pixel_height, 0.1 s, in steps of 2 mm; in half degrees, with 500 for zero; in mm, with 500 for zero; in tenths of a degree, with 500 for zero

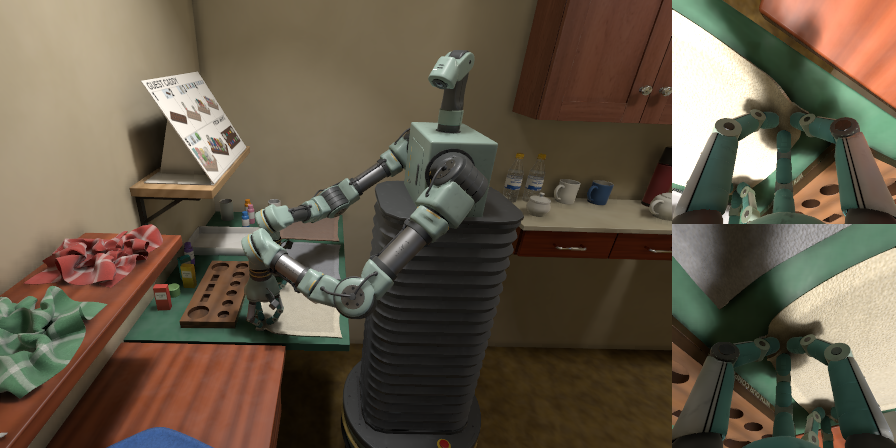R -177 697 989, 0 100 0, 51 0 -86, 11, tips 0 -14 144, 11 6 144, -12 6 144. L -180 697 828, 0 100 0, -49 0 -87, 15, tips 0 16 144, 14 -7 144, -13 -7 144. Base. Camera 1511, 2 43 90, 100 -4 0

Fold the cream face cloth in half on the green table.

R273288405500500499514t500494504i506504503m494504504 L263320405500500499505t500501501i499500501m501500501 B500500500
